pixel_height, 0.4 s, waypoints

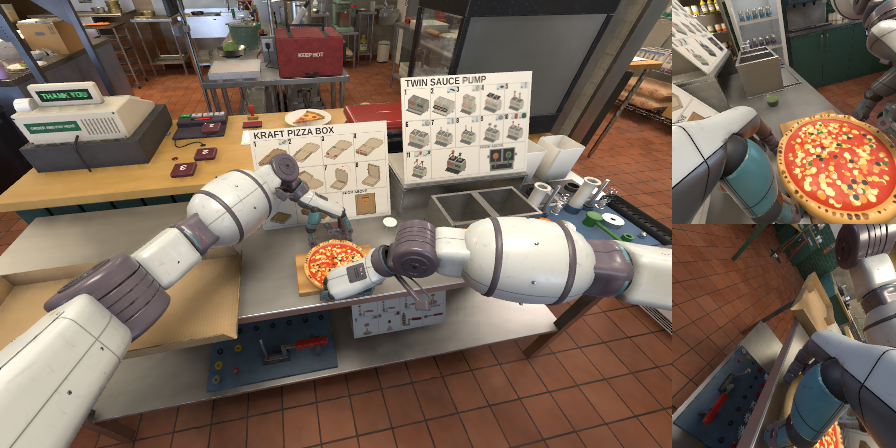R 17 591 393, -9 92 39, -98 -2 -20, 43, tips 21 12 153, 22 97 155, 8 54 90. L -13 590 557, 9 93 -36, -98 2 -20, 46, tips 22 -12 153, 21 -103 155, 9 -54 90. Base. Head -11 42. Camera 611, 0 67 74, 100 0 0

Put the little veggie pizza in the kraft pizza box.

R342290026500500500494t501505500i500497500m500501496 L331242026500500500494t500496500i500504500m500500496 B500500500
